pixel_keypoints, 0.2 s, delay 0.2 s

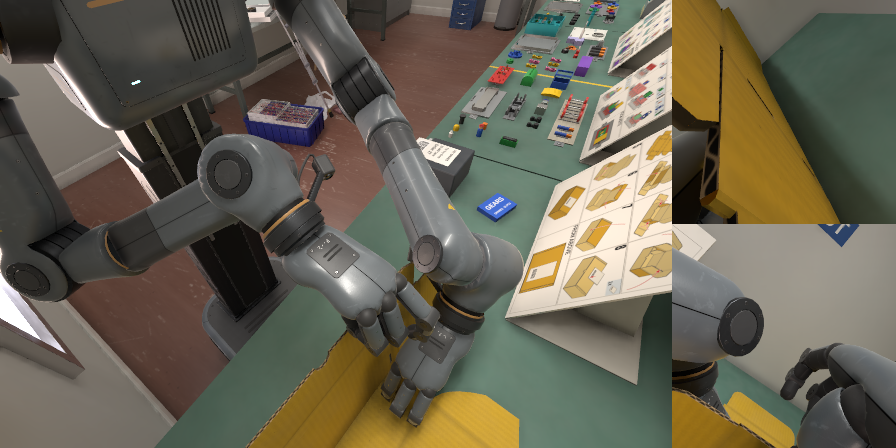R 53 115 352, 30 79 54, 69 22 -70, 34, tips 17 12 113, 27 81 113, 6 44 75, -13 40 67. L 116 236 493, 6 68 73, 64 -59 50, 72, tips 16 -1 124, 27 -90 125, 6 -90 124, -17 -91 121. Base. Camera 1347, -6 -68 -73

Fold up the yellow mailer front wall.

R438557615464646592490674612t500501498i500500500m500499500r500501500 L582680520585695510559756526t501492500i500503500m500501500r500500500 B500500500
